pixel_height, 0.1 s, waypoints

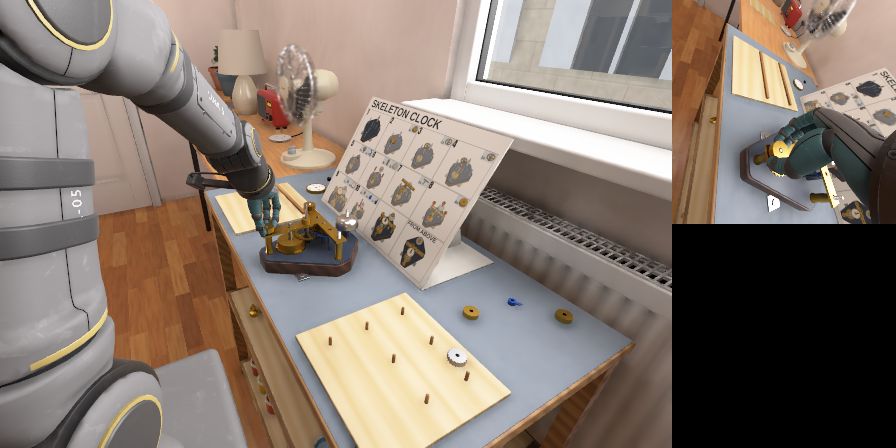R -129 338 576, -1 100 -1, 24 1 97, 18, tips 13 24 104, 20 55 105, 5 56 105. Base. Camera 428, 0 50 87, 100 -1 0

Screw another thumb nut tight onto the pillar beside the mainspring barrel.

R266226090500567498486t500506499i499495498m500493498 B500499500
